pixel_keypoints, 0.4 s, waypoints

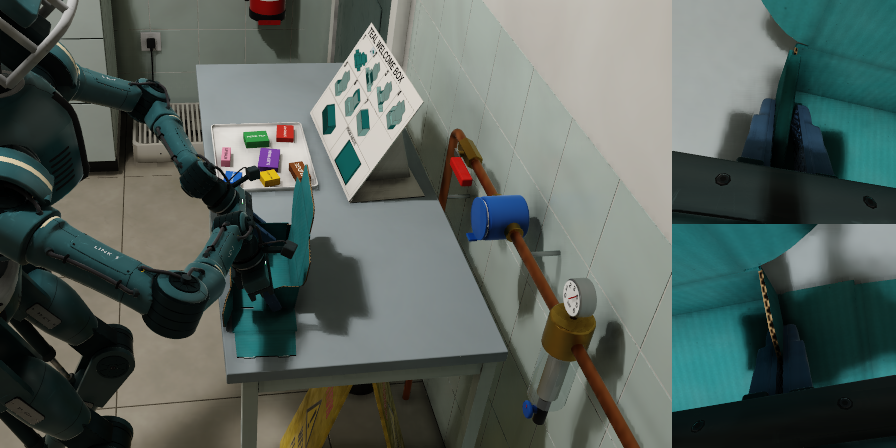R -123 158 1681, 32 71 62, 16 61 -78, 2. L -146 25 1827, 65 56 52, 12 60 -79, 17. Base. Camera 1948, 7 -79 -60

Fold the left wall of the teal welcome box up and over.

R415563504436620503436628506 L393467501433519504433508498 B500500500
